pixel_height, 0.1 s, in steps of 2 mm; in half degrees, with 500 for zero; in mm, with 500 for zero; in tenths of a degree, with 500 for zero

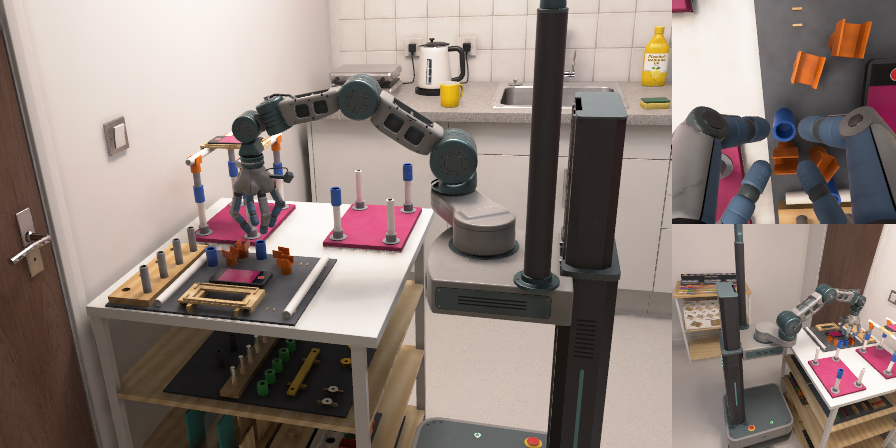R -239 674 1678, 0 100 0, -90 0 -44, 43, tips 0 -31 157, 31 0 157, 0 31 157, -31 0 157. Base. Camera 1578, -2 38 93, 100 6 0

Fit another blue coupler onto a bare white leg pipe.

R257224451500499501501t500500500i501500500m500500500r500500500 B500500500
